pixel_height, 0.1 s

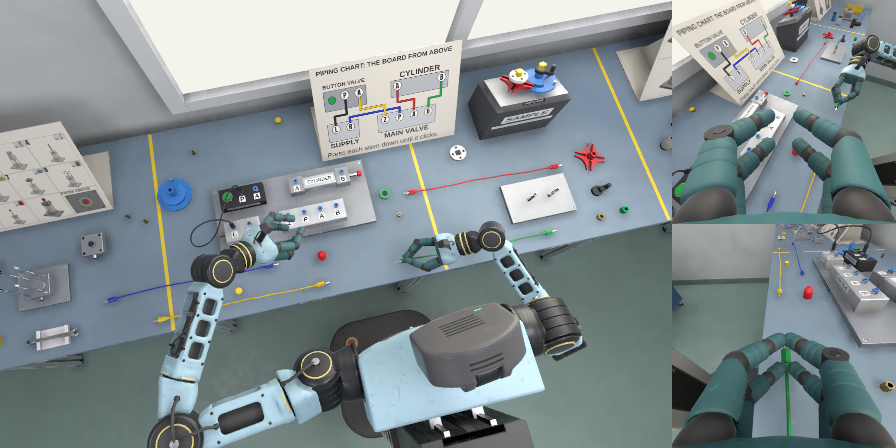R 210 1229 253, -87 46 -17, -19 1 98, 0, tips 19 -4 131, 19 7 132, -19 12 132, -19 -6 131. L -97 1013 276, 64 56 53, 64 0 -77, 18, tips 19 17 131, 19 -17 131, -19 -17 131, -19 17 131. Base. Camera 1302, 0 96 28, 100 0 0

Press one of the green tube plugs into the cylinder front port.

R408256077503499500500t500509496i500486494m500485493r500511494 L291229289500500500499t500500500i500500500m500500500r500500500 B500500500
